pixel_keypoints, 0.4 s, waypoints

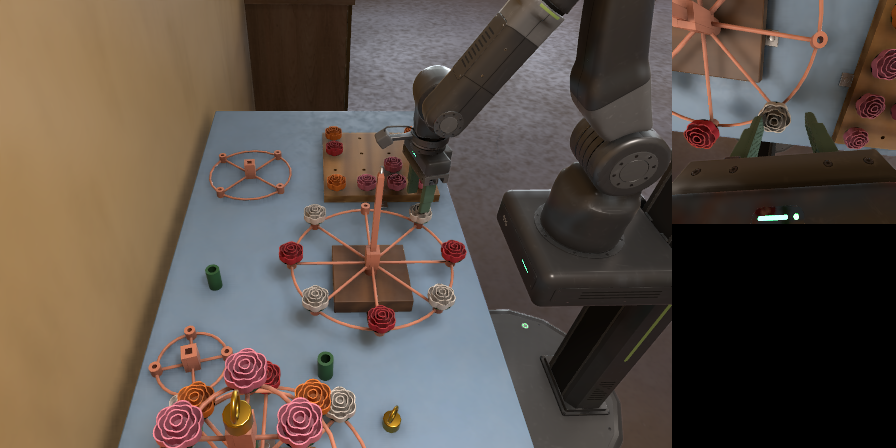R 164 -54 957, -3 73 68, -26 -66 70, 52. Base. Camera 727, 2 -73 -68

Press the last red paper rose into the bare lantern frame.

R543334611544419605533392600 B500500500
